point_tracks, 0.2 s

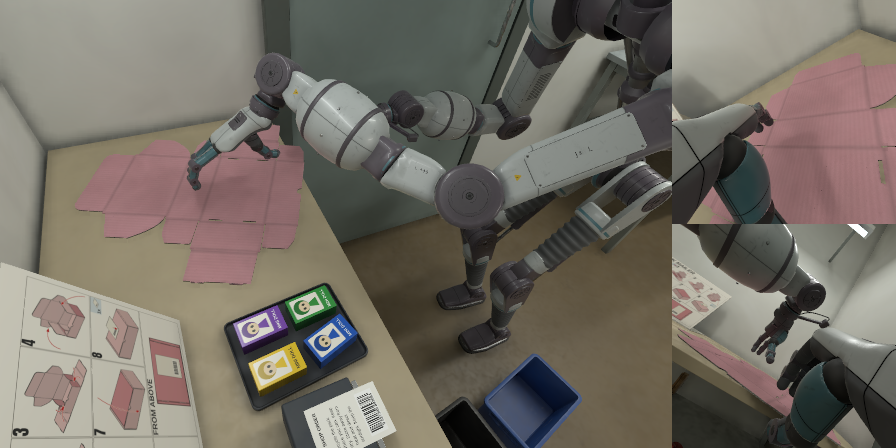R -20 -212 1037, -74 62 24, -54 -33 -78, 42, tips 21 21 153, 29 83 155, 6 83 154. L -237 -124 911, -8 67 74, 82 -38 43, 119, tips 21 45 130, 30 -160 131, 6 -161 132. Base. Camera 1474, 7 -66 -75
0: (361.0, 114.7, 1.008)
1: (333.7, 150.7, 1.061)
2: (321.3, 139.6, 1.013)
3: (0.021, 0.021, 0.153)
4: (0.029, 0.083, 0.155)
5: (0.006, 0.083, 0.154)
10: (229.7, 128.4, 0.822)
11: (262.2, 162.1, 0.940)
12: (208.1, 180.7, 0.881)
13: (0.021, 0.045, 0.130)
14: (0.030, -0.160, 0.131)
15: (0.006, -0.161, 0.132)
base: (0.000, 0.000, 0.000)

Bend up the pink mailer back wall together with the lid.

0: (360.9, 114.8, 1.008)
1: (332.6, 149.7, 1.057)
2: (322.5, 140.7, 1.018)
3: (0.021, 0.032, 0.153)
4: (0.029, 0.081, 0.155)
5: (0.006, 0.082, 0.154)
10: (229.5, 128.4, 0.822)
11: (262.1, 162.1, 0.941)
12: (208.0, 180.7, 0.881)
15: (0.006, -0.161, 0.131)
